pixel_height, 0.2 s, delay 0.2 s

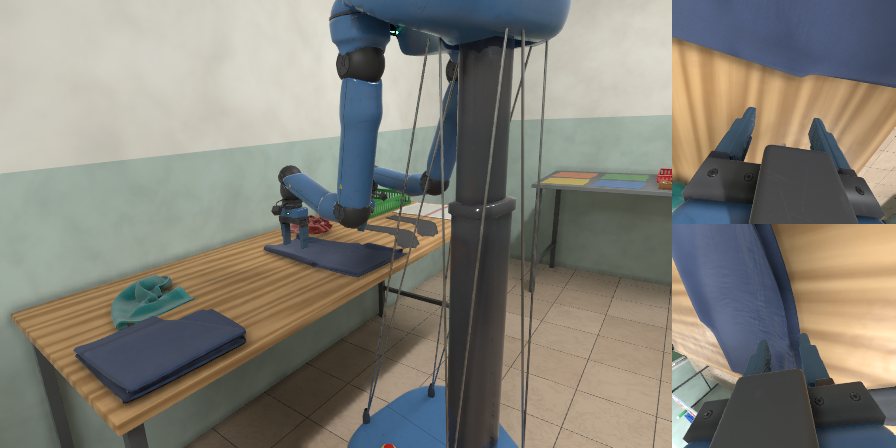R 67 428 1552, -30 88 -37, 51 47 72, 40. L -157 405 1307, 0 100 0, 77 0 -64, 72. Base. Camera 505, -1 26 97, 100 5 0

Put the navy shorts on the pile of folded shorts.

R357226080515475500507 L297242097500501500500 B500500500
